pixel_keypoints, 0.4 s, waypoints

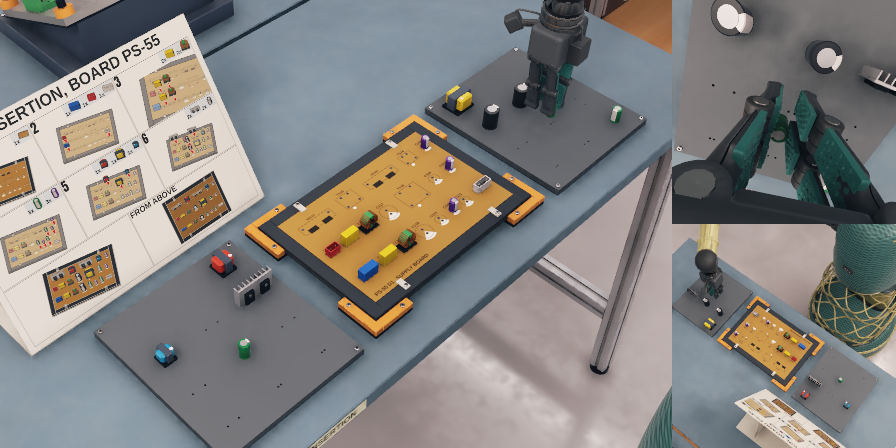R 335 -203 1621, -1 69 73, 66 -55 52, 14. Camera 1102, 0 -69 -72

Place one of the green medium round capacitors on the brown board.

R688250462676350465678338462
